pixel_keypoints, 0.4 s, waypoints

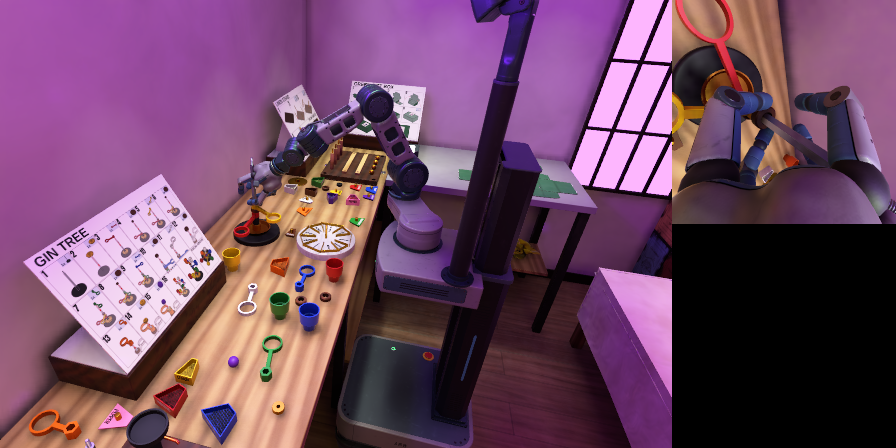R -302 -109 1397, -66 45 60, -16 -87 47, 46, tips 0 -34 158, 32 0 157, 0 31 157, -34 0 158. Base. Camera 802, 4 -86 -51

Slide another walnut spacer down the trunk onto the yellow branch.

R433426500415466498414439502t500495500i505500500m500505500r495500500 B500500500
